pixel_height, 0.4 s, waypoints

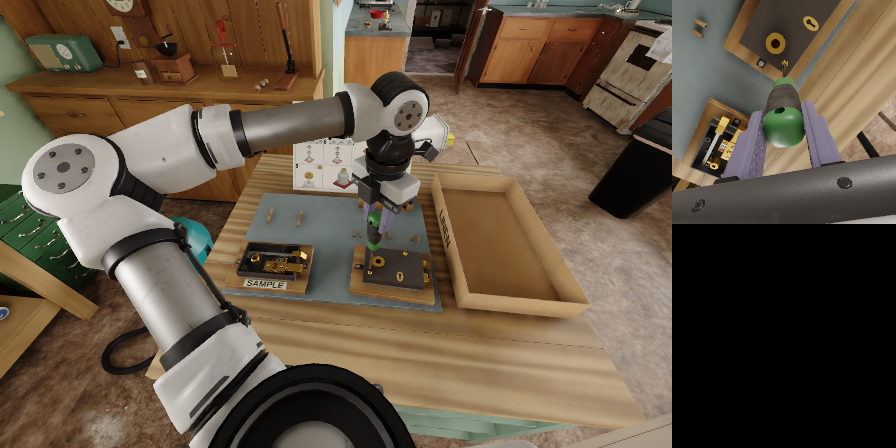R 80 363 351, 0 100 1, 62 1 -78, 31. Base. Camera 614, 0 73 69, 100 0 0

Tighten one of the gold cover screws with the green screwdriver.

R378221252500392499491 B500500500
